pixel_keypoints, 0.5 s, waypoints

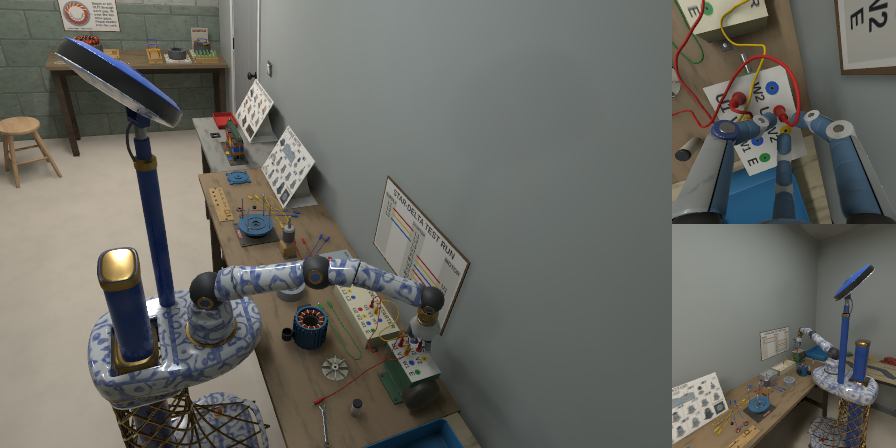R 276 380 1408, 4 67 74, 92 25 -29, 21, tips 0 -18 147, 17 9 147, -16 9 147. Base. Camera 1302, 11 -80 -59

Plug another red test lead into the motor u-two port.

R588647500579673499589677501t500505500i495497500m504497500 B500500500
